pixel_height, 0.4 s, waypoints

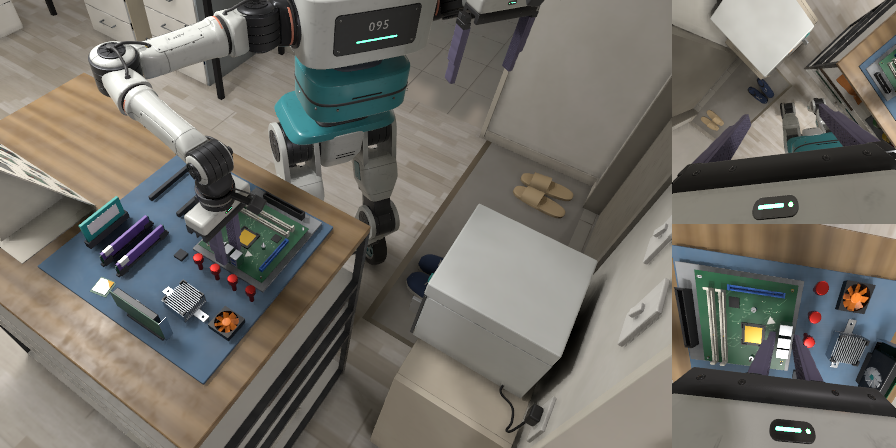R -174 852 595, 0 100 1, -54 1 -84, 32. L 326 576 872, 0 100 0, -93 0 -38, 128. Base. Camera 903, 5 78 62, 100 -6 0

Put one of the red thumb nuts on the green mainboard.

R226247062500500500499 L480068327 B500500500
